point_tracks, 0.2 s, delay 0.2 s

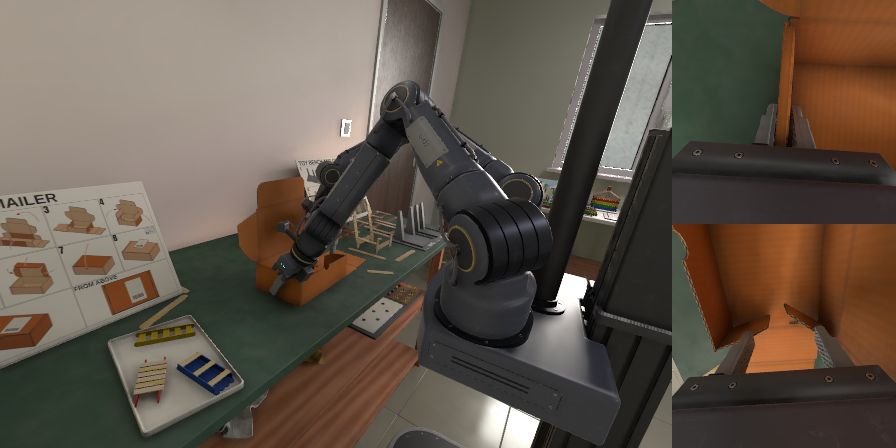R -46 67 1024, -12 94 31, -86 -25 45, 73. L -151 168 865, -55 72 43, 52 -11 85, 16. Base. Camera 461, 9 -95 -30
0: (324.4, 207.3, 0.986)
1: (333.0, 249.0, 1.003)
2: (307.8, 240.4, 1.045)
10: (300.1, 256.3, 0.813)
11: (281.5, 285.5, 0.880)
12: (272.3, 289.3, 0.849)
base: (0.000, 0.000, 0.000)

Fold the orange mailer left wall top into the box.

0: (324.3, 210.9, 0.992)
1: (334.0, 252.2, 1.007)
2: (308.6, 244.1, 1.050)
10: (300.3, 262.2, 0.818)
11: (281.2, 291.5, 0.882)
12: (272.6, 295.1, 0.853)
